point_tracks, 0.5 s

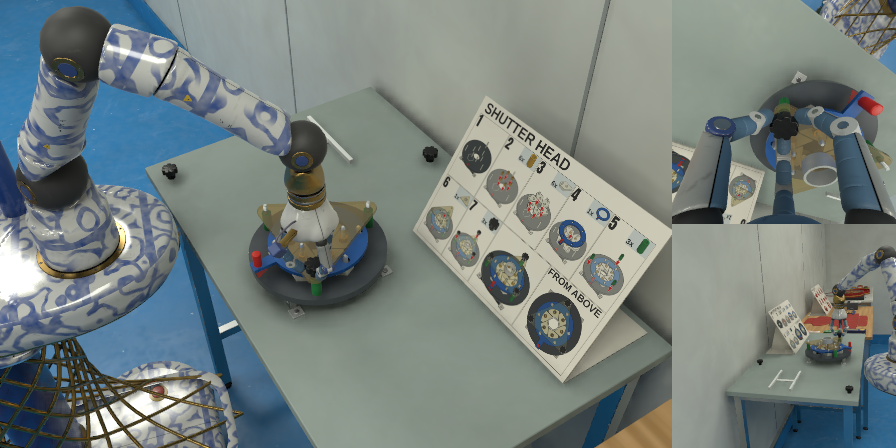R -37 69 1207, 5 72 69, -48 -59 65, 29, tips 0 -22 147, 20 11 147, -20 11 146. Base. Camera 994, -4 -72 -69
0: (307.8, 211.5, 1.124)
1: (319.9, 272.7, 1.191)
2: (306.5, 254.7, 1.223)
3: (0.000, -0.022, 0.147)
4: (0.020, 0.011, 0.147)
5: (-0.020, 0.011, 0.146)
base: (0.000, 0.000, 0.000)

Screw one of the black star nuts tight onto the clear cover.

0: (307.7, 211.5, 1.124)
1: (309.0, 269.8, 1.197)
2: (317.1, 257.4, 1.217)
3: (0.000, 0.003, 0.133)
4: (-0.011, -0.006, 0.125)
5: (0.010, -0.006, 0.126)
